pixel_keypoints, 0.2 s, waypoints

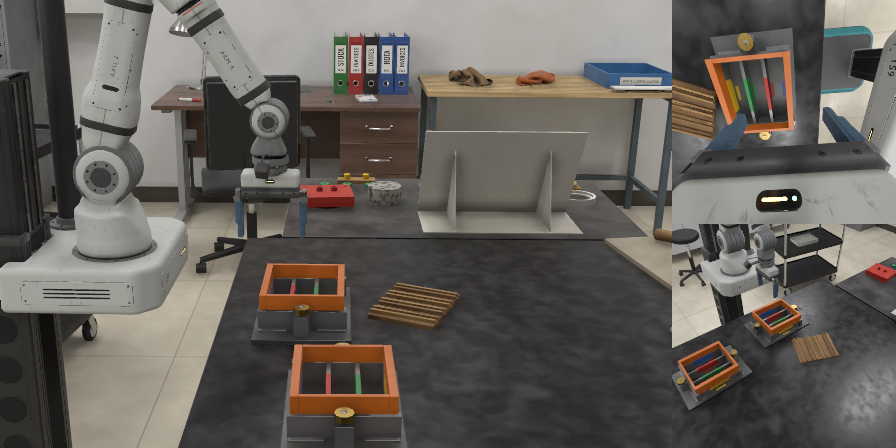R -127 13 1705, -1 95 31, -100 -1 1, 110. Base. Camera 719, 1 -95 -31

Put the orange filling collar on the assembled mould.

done
